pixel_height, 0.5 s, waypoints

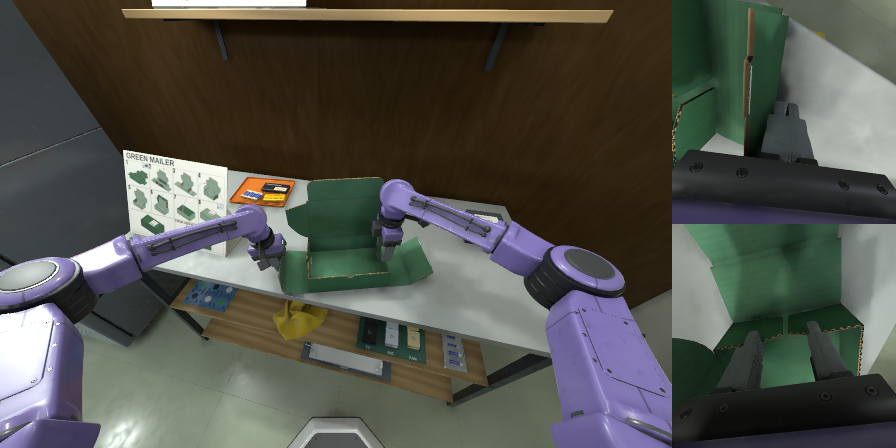R 149 538 446, 0 100 1, 8 1 -100, 49. L -179 588 423, 17 98 5, -98 18 -8, 2. Base. Head 0 44. Camera 618, 0 69 72, 100 0 0

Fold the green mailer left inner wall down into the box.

R383251069498500500499 L283259056517501488505 B500500500
